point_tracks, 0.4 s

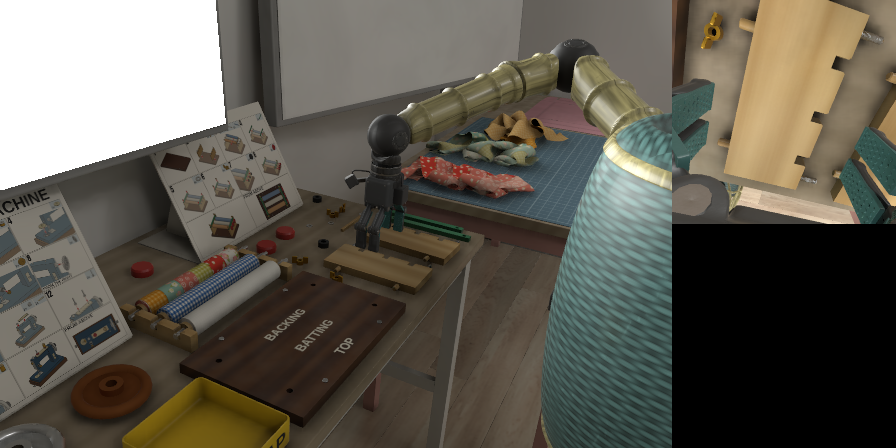R 95 32 1333, -5 91 41, 49 -34 80, 112. Base. Camera 1394, 4 -91 -41
0: (383.4, 185.9, 1.284)
1: (365.1, 248.9, 1.280)
2: (391.6, 227.3, 1.386)
base: (0.000, 0.000, 0.000)

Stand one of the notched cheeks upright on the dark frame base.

0: (382.4, 197.5, 1.294)
1: (364.3, 260.0, 1.291)
2: (390.7, 237.7, 1.397)
